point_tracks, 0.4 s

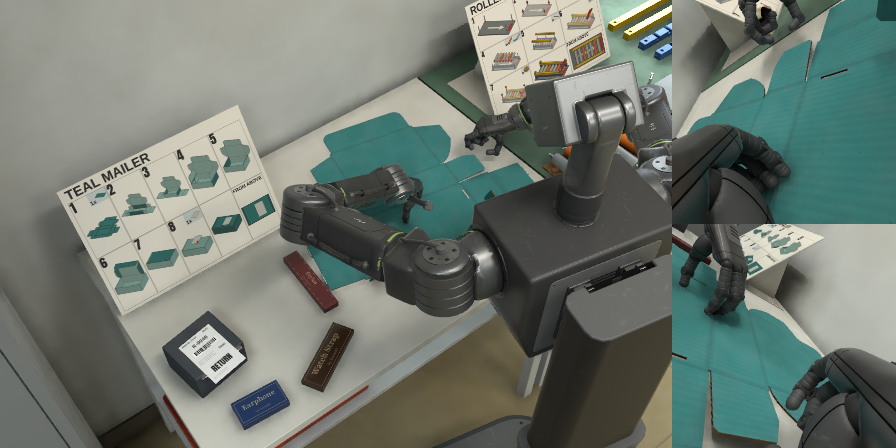R 345 -173 1910, -29 69 67, -96 -24 -17, 18, tips 14 18 90, 14 61 91, 6 36 63, -8 34 55, -18 33 50. L 175 -35 1826, 5 64 76, -37 72 -58, 56, tips 11 -4 104, 18 -73 105, 3 -73 104, -10 -75 102, -24 -76 91. Base. Camera 1391, -5 -65 -76
0: (498.7, 112.8, 1.830)
1: (484.9, 153.4, 1.913)
2: (470.3, 149.4, 1.907)
3: (0.014, 0.018, 0.090)
4: (0.014, 0.061, 0.091)
5: (0.006, 0.036, 0.063)
6: (-0.008, 0.034, 0.055)
7: (-0.018, 0.033, 0.050)
10: (411.6, 171.9, 1.735)
11: (405.2, 219.7, 1.804)
12: (415.5, 196.1, 1.849)
13: (0.011, -0.004, 0.104)
14: (0.018, -0.073, 0.105)
15: (0.003, -0.073, 0.104)
16: (-0.010, -0.075, 0.102)
17: (-0.024, -0.076, 0.091)
base: (0.000, 0.000, 0.000)

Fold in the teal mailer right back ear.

0: (488.8, 123.3, 1.852)
1: (473.3, 163.1, 1.934)
2: (459.2, 158.4, 1.927)
4: (0.014, 0.060, 0.091)
10: (411.3, 175.9, 1.744)
11: (404.9, 223.4, 1.812)
12: (414.9, 200.5, 1.857)
13: (0.013, -0.006, 0.105)
15: (0.004, -0.074, 0.106)
